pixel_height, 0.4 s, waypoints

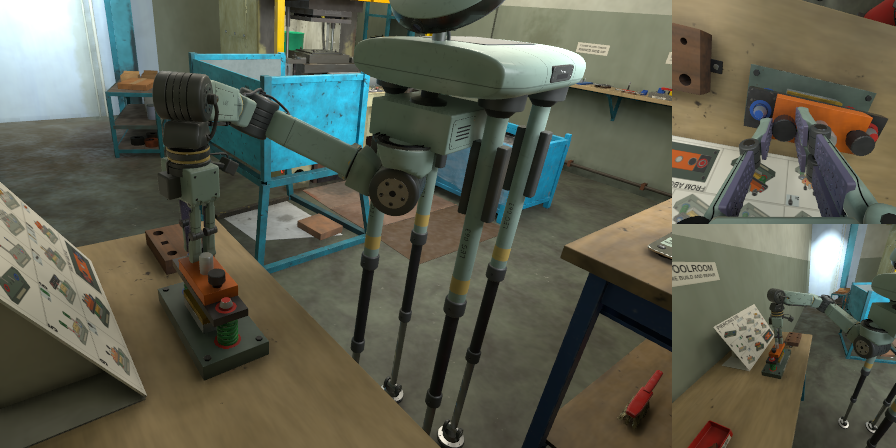R -210 381 655, 0 100 0, 74 0 -67, 25. Base. Camera 523, 3 44 90, 100 -7 0

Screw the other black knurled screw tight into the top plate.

R195244142500608500494 B500500500
